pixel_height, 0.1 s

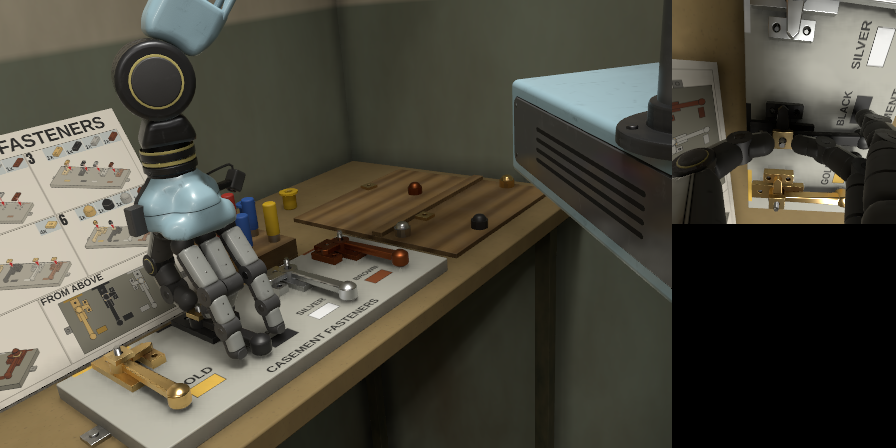R -203 355 691, 0 100 -1, 77 -1 -64, 18, tips 0 -23 158, 30 95 176, 0 18 161, -30 95 176. Base. Camera 401, -4 35 93, 99 11 0

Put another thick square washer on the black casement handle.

R200309047500500500504t500499500i500509496m500503500r500508496 B500500500
